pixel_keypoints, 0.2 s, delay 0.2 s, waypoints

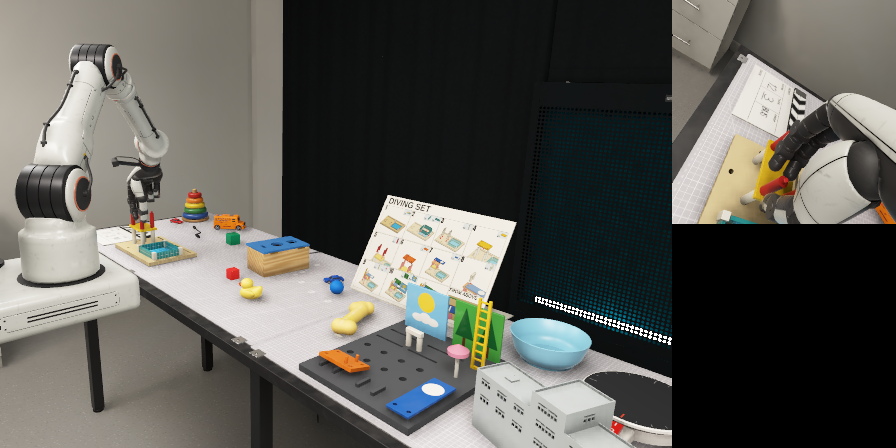R -662 -29 1858, 0 97 25, -55 -21 81, 26, tips 21 43 177, 34 90 178, 9 90 178, -14 57 94, -31 55 85. Base. Camera 587, 3 -97 -25

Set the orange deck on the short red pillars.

R303422496308477494303472499t500499500i500500500m500500500r500500499l500500500 B500500500
